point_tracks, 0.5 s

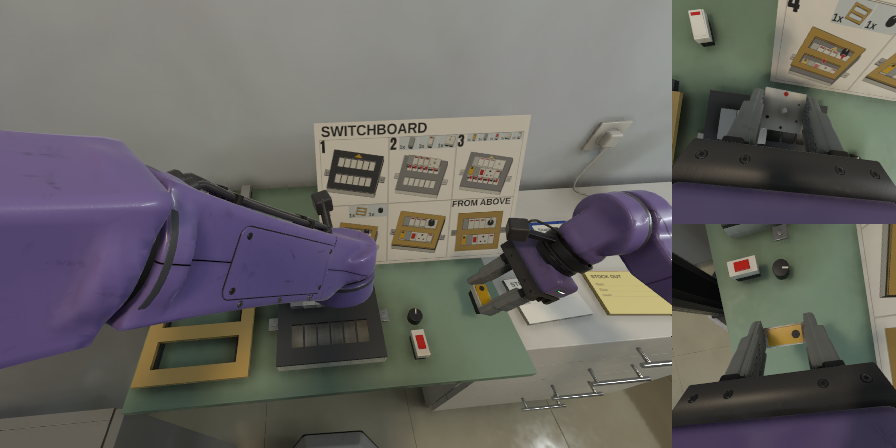R 253 120 503, -50 59 64, -5 -76 65, 44. L -4 66 532, -4 10 99, 100 -4 4, 45. Base. Camera 555, 0 -66 -76
0: (550.4, 257.5, 0.426)
1: (490.0, 311.0, 0.482)
2: (475.8, 277.0, 0.524)
10: (335.2, 261.6, 0.412)
11: (350.5, 258.8, 0.533)
12: (314.6, 260.6, 0.530)
base: (0.000, 0.000, 0.000)

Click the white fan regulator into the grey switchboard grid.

0: (550.3, 257.5, 0.426)
1: (488.7, 308.1, 0.485)
2: (476.8, 279.4, 0.520)
10: (360.3, 283.1, 0.411)
11: (366.7, 275.8, 0.532)
12: (336.4, 277.8, 0.529)
base: (0.000, 0.000, -0.001)
